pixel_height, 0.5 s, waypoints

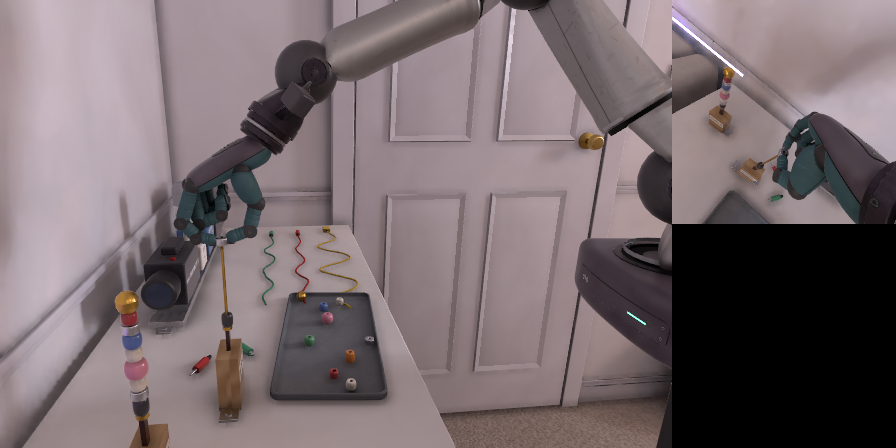R -140 185 529, 2 100 -8, -97 -1 -25, 3, tips 18 33 106, 18 59 108, 6 45 63, -10 43 56, -22 42 51. Base. Camera 401, 0 28 96, 100 0 0

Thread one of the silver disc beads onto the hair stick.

R221251210497500499497t500505498i501494497m500500500r501499500l500500500 B500500500
